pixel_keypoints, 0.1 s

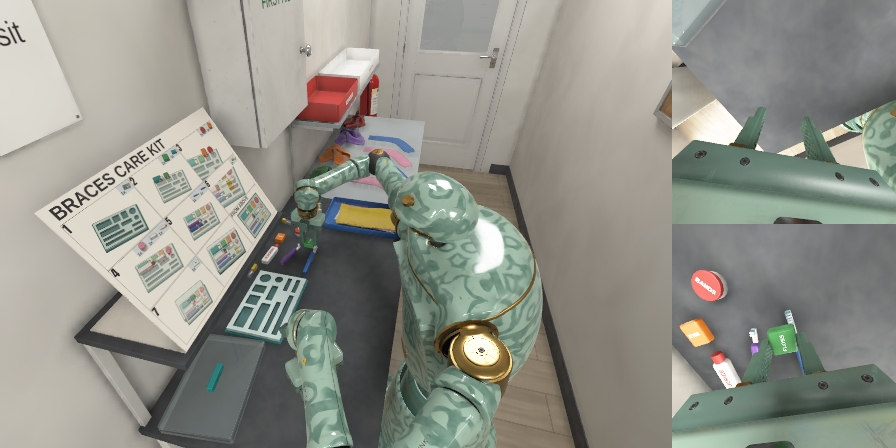R -96 62 1300, 0 80 60, 95 19 -26, 35. L -42 362 788, 1 79 62, 85 -34 41, 50. Base. Camera 887, 0 -80 -60

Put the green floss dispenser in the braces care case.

R465491480462530480473533482 L477698500 B500500500
